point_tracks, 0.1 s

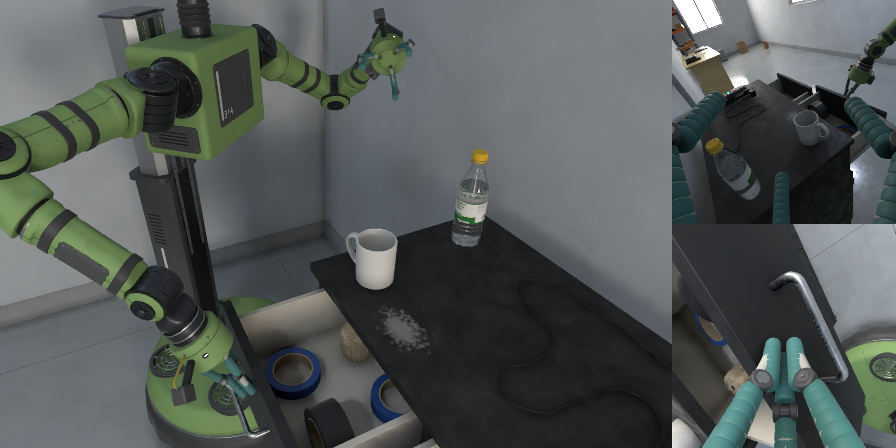R -151 272 792, 49 75 44, -79 60 -14, 7. L 114 -322 1019, -7 63 -77, -98 -20 -8, 102. Camera 793, 0 -84 -55
0: (200.3, 340.1, 0.738)
1: (251.3, 380.7, 0.794)
2: (238.0, 391.4, 0.790)
10: (387.2, 53.3, 1.112)
11: (360.4, 66.6, 1.015)
12: (415.4, 79.4, 1.024)

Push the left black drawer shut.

0: (232.0, 329.5, 0.756)
1: (280.5, 369.4, 0.812)
2: (266.9, 380.5, 0.808)
10: (387.4, 53.4, 1.112)
11: (360.5, 66.7, 1.014)
12: (415.5, 79.6, 1.024)
